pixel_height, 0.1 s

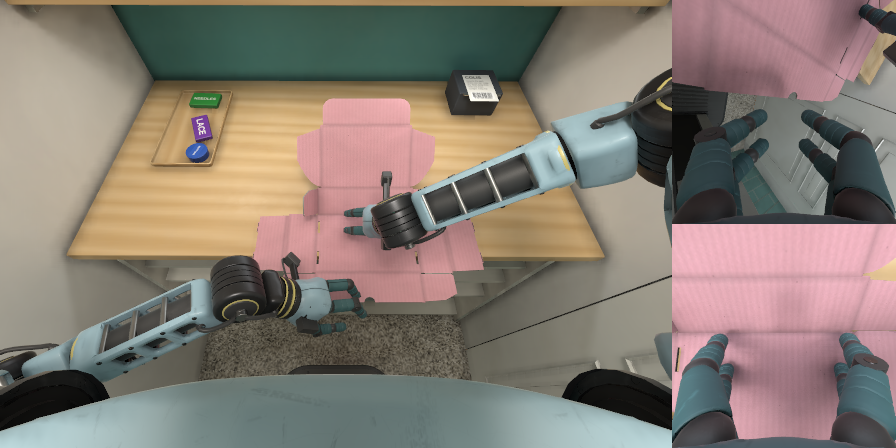R 93 562 335, 0 86 50, 100 0 0, 112, tips 19 -66 131, 19 66 131, -19 66 131, -19 -67 131. L 20 540 134, 68 73 5, 69 -66 30, 34, tips 19 26 131, 19 -25 131, -19 -25 131, -19 25 131. Base. Head 0 60. Camera 586, 0 86 51, 100 0 0

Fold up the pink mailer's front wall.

R377222017500500500500t500500500i500499500m500502499r500499500 L346310040502498497501t500500500i500499500m500500499r500500500 B500500500
